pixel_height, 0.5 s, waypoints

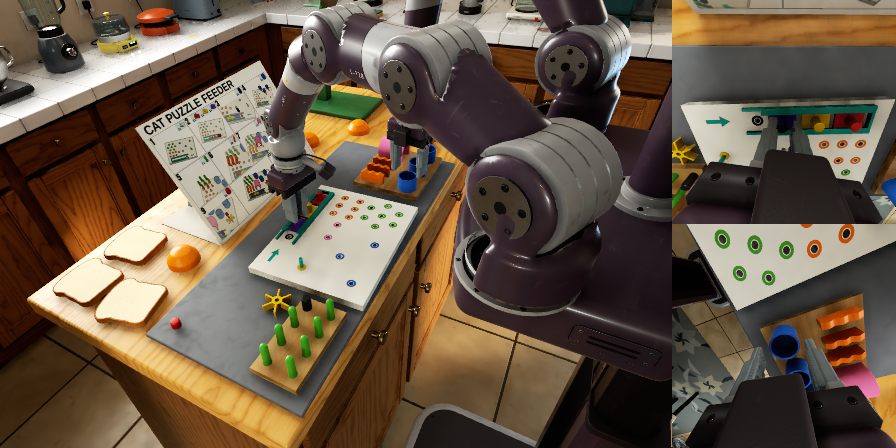R 142 558 887, 1 100 -1, -79 1 61, 57. L -120 577 754, -1 100 1, 63 0 78, 21. Base. Camera 640, -4 63 77, 100 6 0

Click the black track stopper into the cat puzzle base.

R407166082 L297219098500524499503 B500500500
